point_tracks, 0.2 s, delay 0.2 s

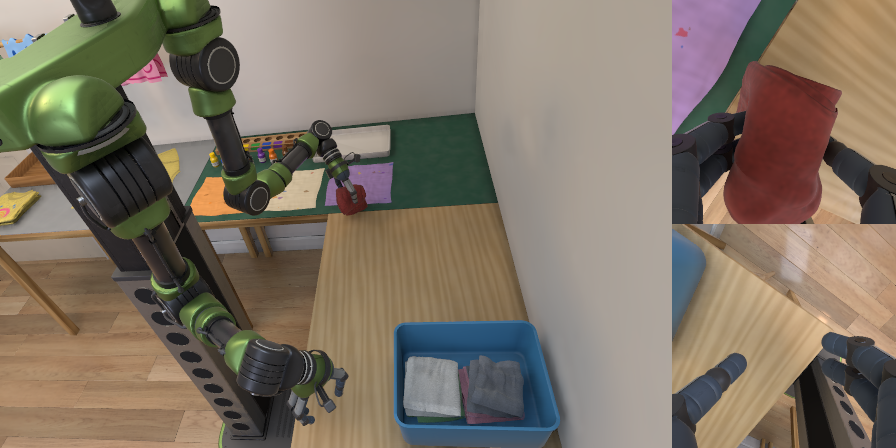R -27 368 922, 17 73 66, -82 48 -32, 60, tips 0 -39 145, 12 38 147, -12 38 147. L 53 -94 1525, 38 75 54, 36 42 -83, 37, tips 0 26 145, 12 -27 146, -12 -29 146. Base. Camera 1062, -17 -73 -66
0: (309.9, 371.8, 0.843)
1: (337.6, 389.8, 0.935)
2: (305.6, 413.4, 0.909)
3: (0.000, -0.039, 0.145)
4: (0.012, 0.038, 0.147)
5: (-0.012, 0.038, 0.147)
10: (337.3, 166.7, 1.460)
11: (353.8, 198.7, 1.501)
12: (347.3, 192.4, 1.549)
13: (0.000, 0.026, 0.145)
14: (0.012, -0.027, 0.146)
15: (-0.012, -0.029, 0.146)
base: (0.000, 0.000, 0.000)

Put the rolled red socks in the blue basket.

0: (309.9, 371.9, 0.843)
1: (337.6, 389.8, 0.935)
2: (305.5, 413.5, 0.909)
10: (341.7, 161.9, 1.415)
11: (358.4, 194.6, 1.459)
12: (351.4, 188.8, 1.503)
13: (0.000, 0.024, 0.145)
14: (0.012, -0.026, 0.146)
15: (-0.012, -0.028, 0.146)
